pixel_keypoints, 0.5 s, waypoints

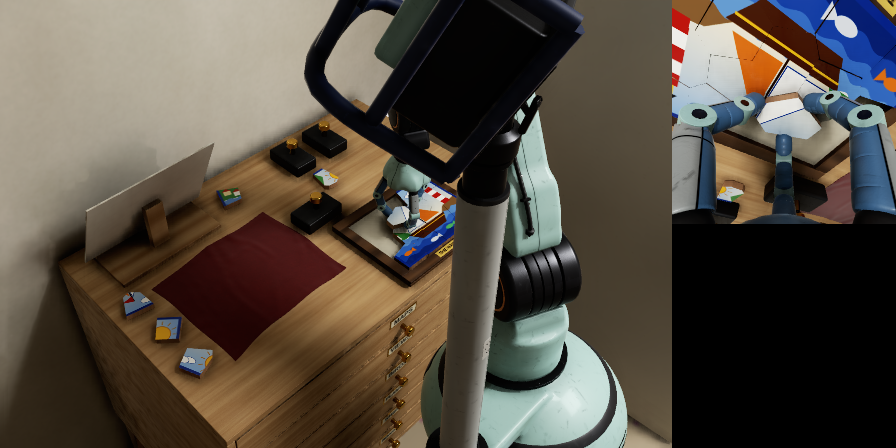R 140 -23 1469, 0 73 68, -69 49 -53, 43, tips 0 -29 147, 24 15 146, -27 15 146. Base. Camera 1027, 0 -73 -69

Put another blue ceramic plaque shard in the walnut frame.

R570414500577469502554495498t500496500i504502500m496502501 B500500500
